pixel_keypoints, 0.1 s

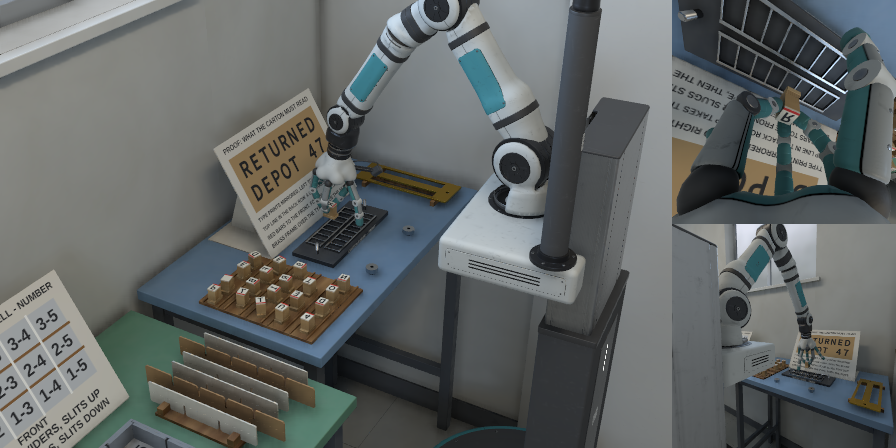R -17 -49 2282, -15 79 59, -82 23 -52, 17, tips 0 -16 146, 89 -29 145, 11 15 147, -9 12 147, -95 -31 143. Base. Camera 1220, -1 -86 -51

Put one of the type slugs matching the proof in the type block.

R500410501496469499489472502t501506497i500500500m494492495r504498498l494498497 B500500500
